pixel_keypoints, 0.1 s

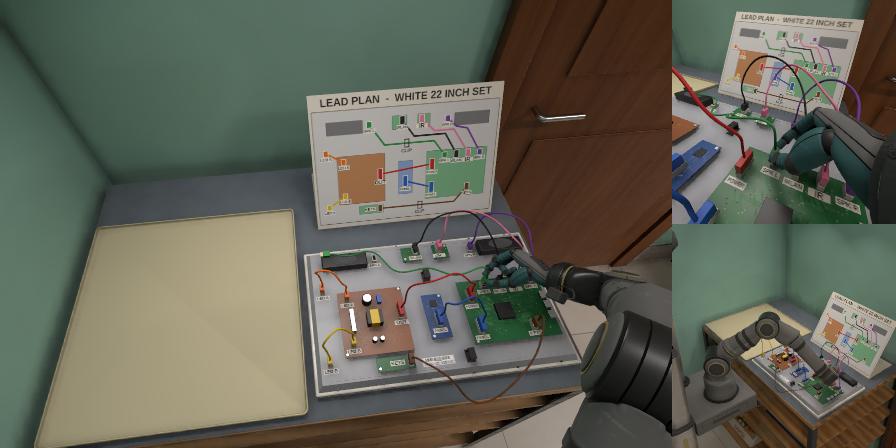R 303 106 776, -63 47 61, -11 -84 53, 2, tips 13 30 104, 13 50 105, 5 38 52. Base. Camera 1601, 0 -59 -81

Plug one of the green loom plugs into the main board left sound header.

R709541504652585506650574502t501512496i502490496m500500500 B500500500
